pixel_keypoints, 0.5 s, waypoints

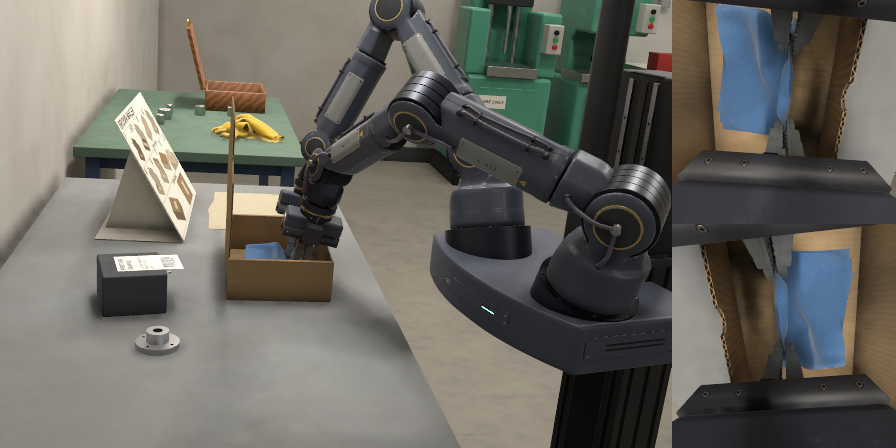R -90 57 1754, -26 96 11, -95 -23 -21, 5. L -75 89 1654, -30 88 38, 95 24 20, 4. Base. Camera 1392, 8 -96 -28

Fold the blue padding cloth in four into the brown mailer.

R471457500468543502444535499 L479486500474569502448560498 B500500500
